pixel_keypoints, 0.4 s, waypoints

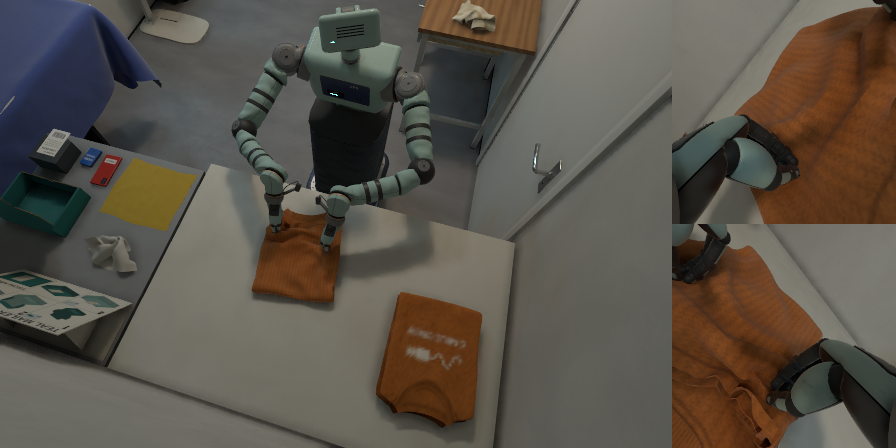R -203 8 1397, -1 42 91, -12 90 -42, 3, tips 13 32 104, 18 47 105, 4 48 105. L -32 72 1394, -1 42 91, 32 -86 40, 0, tips 12 -35 104, 17 -44 105, 4 -45 104. Base. Camera 1315, 1 -42 -91

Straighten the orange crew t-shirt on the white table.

R438483508443503505442508509t500500500i500500500m500499500 L490510502491526502489532502t501501500i500499501m500499500 B500500500
